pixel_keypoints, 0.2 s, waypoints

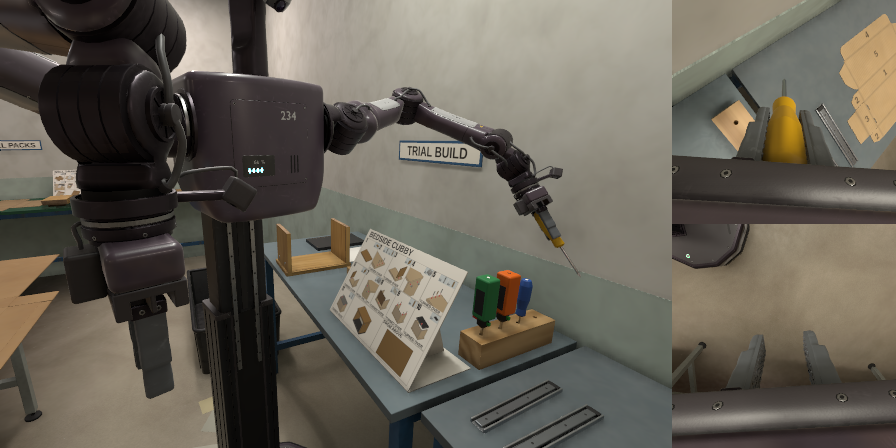R -160 123 299, 0 97 24, 62 19 -76, 36. L 562 27 890, 36 90 -25, -28 -14 -95, 27. Base. Camera 556, 0 -97 -24

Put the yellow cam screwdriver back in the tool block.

R297511500311686500324734500 L694461494714523521710523493 B500500500
